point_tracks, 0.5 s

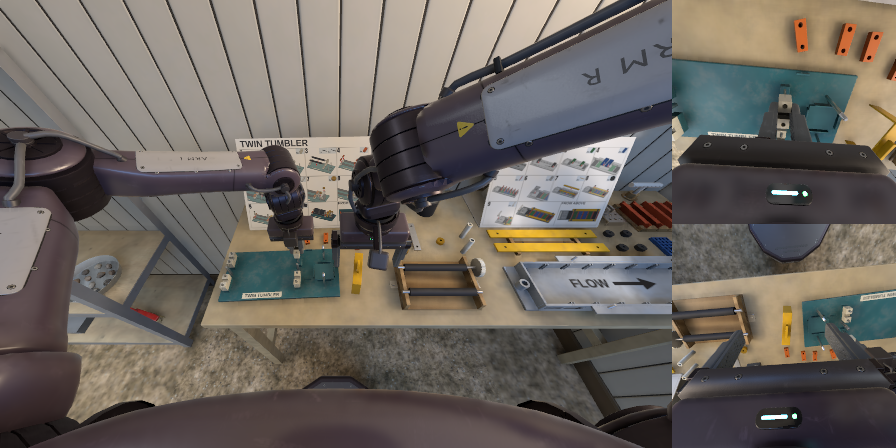R 63 74 458, 0 64 77, -100 0 0, 110. L -114 73 649, 0 64 77, 100 -3 3, 15. Base. Head 0 50. Camera 625, 0 -64 -77
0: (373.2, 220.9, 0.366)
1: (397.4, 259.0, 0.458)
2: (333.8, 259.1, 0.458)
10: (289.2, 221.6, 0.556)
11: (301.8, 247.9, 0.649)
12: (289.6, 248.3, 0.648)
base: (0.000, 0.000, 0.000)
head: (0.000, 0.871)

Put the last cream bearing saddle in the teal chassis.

0: (373.3, 221.0, 0.366)
1: (397.5, 259.1, 0.458)
2: (333.9, 259.1, 0.458)
10: (291.2, 228.2, 0.576)
11: (300.5, 252.8, 0.669)
12: (293.8, 253.0, 0.669)
head: (0.001, 0.872)
